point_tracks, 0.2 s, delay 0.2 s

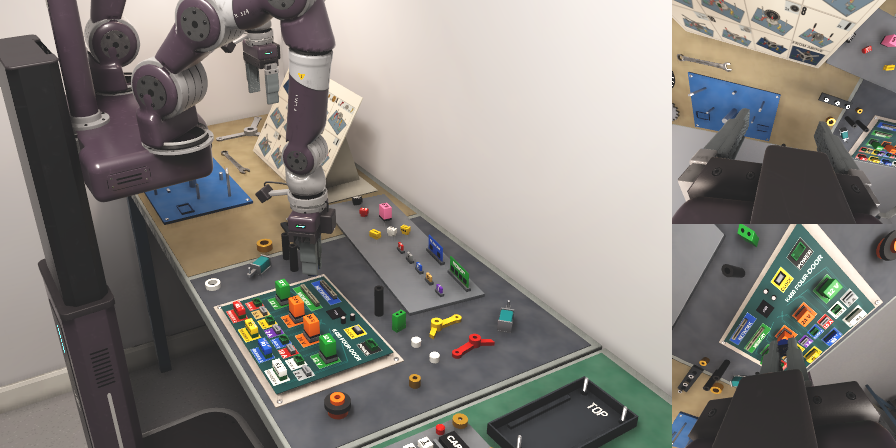R -44 75 1330, 4 87 48, -25 48 -84, 13. L -176 -318 1751, 3 88 48, 51 40 -76, 94. Base. Camera 846, -3 -88 -48
0: (307.3, 206.1, 1.272)
1: (313.3, 259.3, 1.344)
2: (308.4, 268.6, 1.316)
10: (258.3, 42.4, 1.694)
11: (272.6, 98.0, 1.708)
12: (252.4, 85.7, 1.795)
base: (0.000, 0.000, 0.000)

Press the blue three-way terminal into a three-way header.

0: (278.7, 254.8, 1.261)
1: (287.6, 309.3, 1.323)
2: (277.8, 312.9, 1.314)
10: (258.2, 42.6, 1.693)
11: (272.5, 98.3, 1.707)
12: (252.3, 85.9, 1.794)
